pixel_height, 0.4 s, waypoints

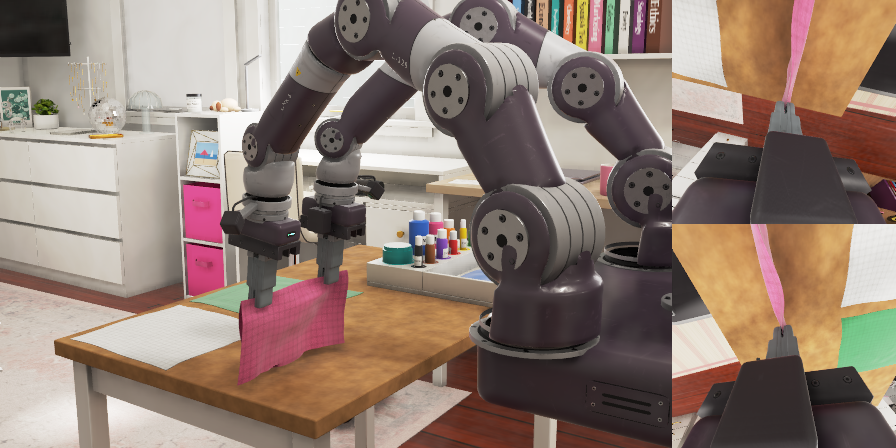R -17 334 1296, -9 99 7, -79 -12 60, 2. L -115 332 1163, -10 99 9, 79 13 -60, 2. Base. Camera 465, 0 19 98, 100 2 0

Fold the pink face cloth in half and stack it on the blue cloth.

R328247174506500508498 L261267177505500508498 B500500500
